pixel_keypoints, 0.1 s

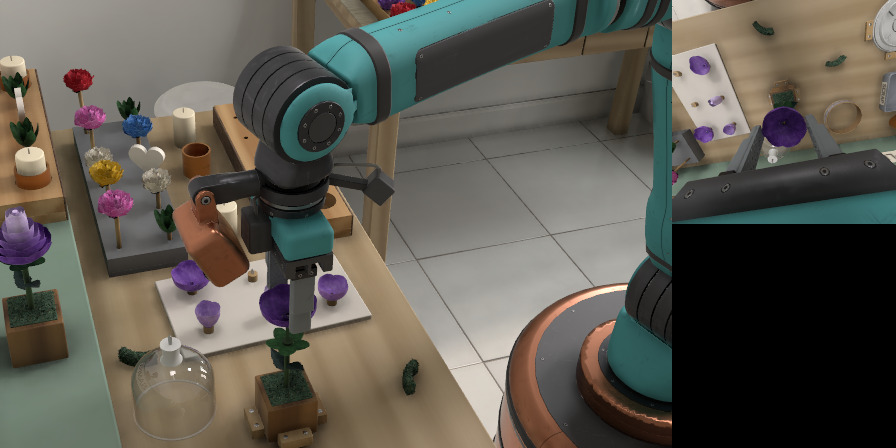R -48 75 1012, -5 81 59, 36 56 -74, 59. Camera 835, 5 -81 -59

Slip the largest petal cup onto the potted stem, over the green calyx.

R453473504439584502464652506
